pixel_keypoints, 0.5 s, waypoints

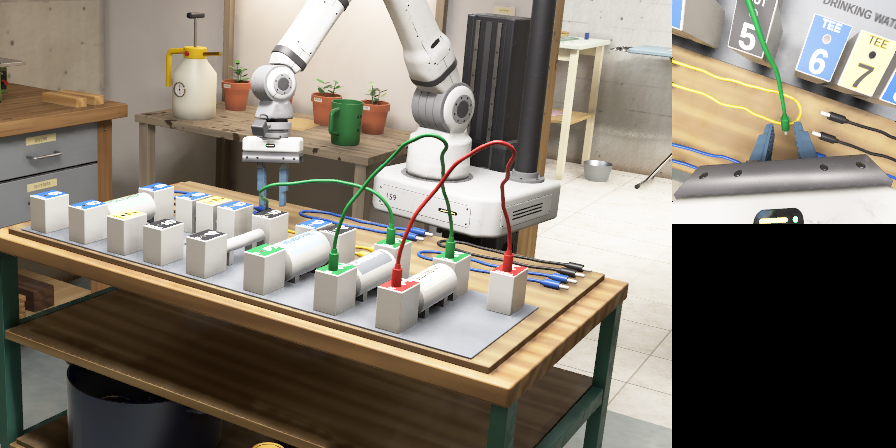R -123 -47 1906, -2 99 15, -99 -4 14, 28. Base. Camera 1424, 6 -96 -28

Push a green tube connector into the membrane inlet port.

R439398501448491505424487506 B500500500
